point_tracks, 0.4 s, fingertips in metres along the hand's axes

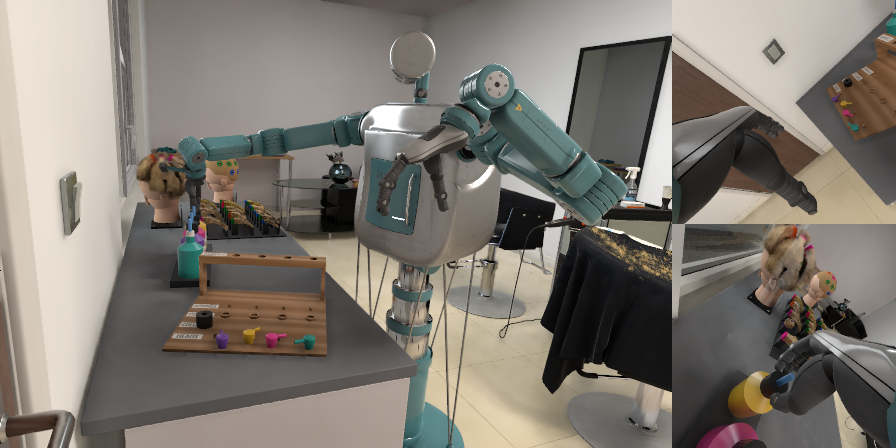R -467 -53 1442, -6 97 24, -15 -25 96, 32, tips 8 23 123, 25 68 125, 7 72 125. L 131 -31 737, -6 97 24, 93 -3 36, 96, tips 15 12 123, 21 -106 124, 4 -106 125. Base. Camera 476, 6 -97 -24
0: (192.5, 170.5, 1.413)
1: (191.8, 208.6, 1.417)
2: (194.3, 205.2, 1.467)
3 thumb: (0.008, 0.023, 0.123)
4 index: (0.025, 0.068, 0.125)
5 middle: (0.007, 0.072, 0.125)
10: (420.2, 131.8, 0.708)
11: (442.0, 203.9, 0.758)
12: (382.0, 205.2, 0.716)
13 thumb: (0.015, 0.012, 0.123)
14 index: (0.021, -0.106, 0.124)
15 middle: (0.004, -0.106, 0.125)
base: (0.000, 0.000, 0.000)

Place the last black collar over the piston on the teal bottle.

0: (192.5, 162.0, 1.406)
1: (191.6, 200.7, 1.405)
2: (194.7, 196.8, 1.466)
3 thumb: (0.014, 0.018, 0.124)
4 index: (0.024, 0.076, 0.125)
5 middle: (0.007, 0.077, 0.125)
10: (420.2, 131.7, 0.708)
11: (442.0, 203.9, 0.757)
12: (382.1, 205.2, 0.715)
